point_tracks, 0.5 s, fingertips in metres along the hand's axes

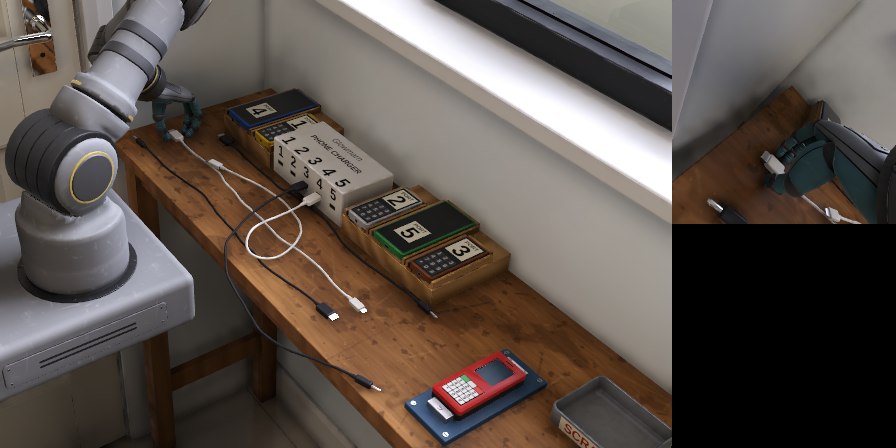R -275 -158 1651, -5 80 60, 81 -32 50, 25, tips 12 21 105, 18 58 105, 3 58 105. Base. Camera 1689, 5 -80 -60
0: (171.7, 69.0, 1.579)
1: (163.6, 135.0, 1.640)
2: (186.9, 127.9, 1.662)
3 thumb: (0.012, 0.021, 0.105)
4 index: (0.018, 0.058, 0.105)
5 middle: (0.003, 0.058, 0.105)
base: (0.000, 0.000, 0.000)

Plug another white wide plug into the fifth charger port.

0: (171.7, 69.6, 1.580)
1: (166.4, 134.8, 1.643)
2: (184.3, 129.3, 1.660)
3 thumb: (0.012, 0.026, 0.104)
4 index: (0.018, 0.053, 0.105)
5 middle: (0.003, 0.054, 0.105)
